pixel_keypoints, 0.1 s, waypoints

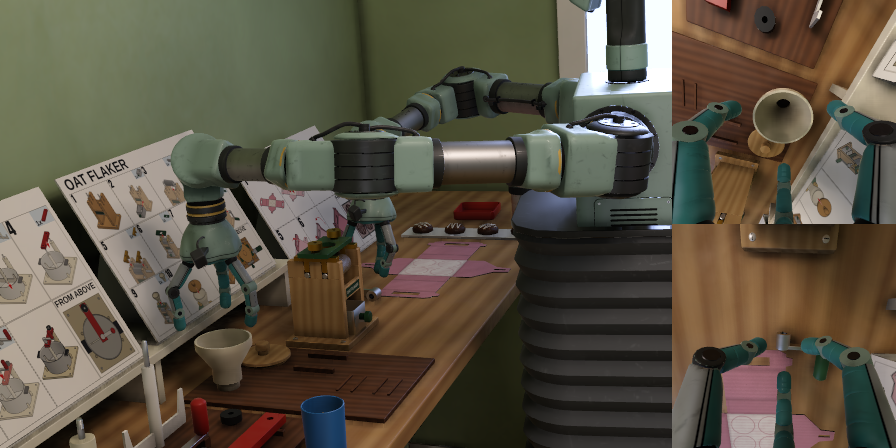R 71 85 2100, 2 100 9, -62 -6 79, 46, tips 0 -31 147, 27 15 146, -27 15 146. L -182 138 1691, 9 96 25, -90 19 -40, 106, tips 0 62 147, 53 -31 147, -52 -30 147. Base. Camera 670, -9 -97 -25

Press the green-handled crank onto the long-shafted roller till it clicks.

R534472500545566501526562499t500500500i500500500m500500500 L374520500343644500422617500t500500500i500500500m500500500 B500500500
